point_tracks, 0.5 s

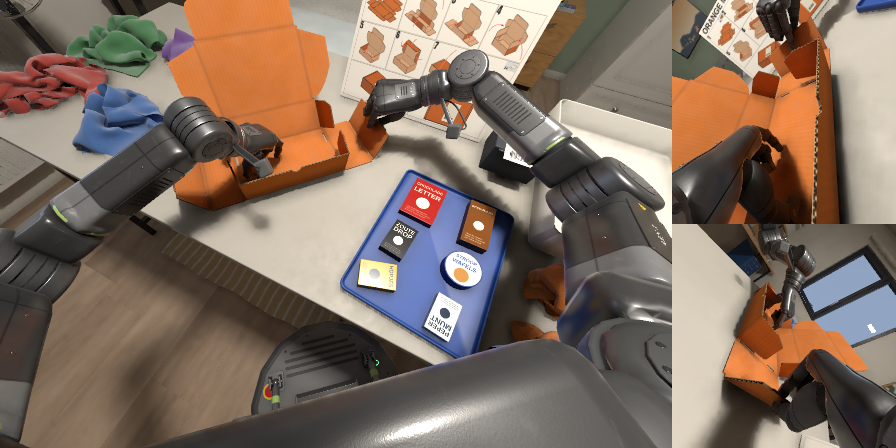R 83 -250 605, -41 10 91, -91 0 -41, 0, tips 15 32 124, 18 43 123, 6 45 63, -10 43 56, -22 42 51. L -170 -139 583, -17 36 92, -53 75 -40, 43, tips 13 -9 119, 15 -90 122, 6 -44 75, -10 -40 66, -22 -39 60. Base. Camera 1246, 4 -48 -88
0: (399.2, 94.5, 0.496)
1: (371.5, 123.3, 0.609)
2: (364.7, 121.9, 0.601)
3: (0.015, 0.032, 0.124)
4: (0.018, 0.043, 0.123)
5: (0.006, 0.045, 0.063)
6: (-0.010, 0.043, 0.056)
7: (-0.022, 0.042, 0.051)
10: (258.3, 129.2, 0.473)
11: (255.8, 174.0, 0.570)
12: (272.7, 156.6, 0.595)
13: (0.013, -0.009, 0.119)
14: (0.015, -0.090, 0.122)
15: (0.006, -0.044, 0.075)
16: (-0.010, -0.040, 0.066)
17: (-0.022, -0.039, 0.060)
base: (0.000, 0.000, 0.000)

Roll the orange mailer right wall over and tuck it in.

0: (392.3, 80.2, 0.464)
1: (369.0, 113.9, 0.580)
2: (361.4, 112.7, 0.574)
3: (0.019, 0.062, 0.111)
4: (0.024, 0.019, 0.108)
5: (0.006, 0.045, 0.062)
7: (-0.021, 0.041, 0.052)
10: (259.5, 133.6, 0.484)
11: (258.1, 175.5, 0.582)
12: (270.5, 162.9, 0.602)
13: (0.013, -0.011, 0.119)
14: (0.016, -0.084, 0.122)
16: (-0.010, -0.040, 0.067)
17: (-0.021, -0.039, 0.060)
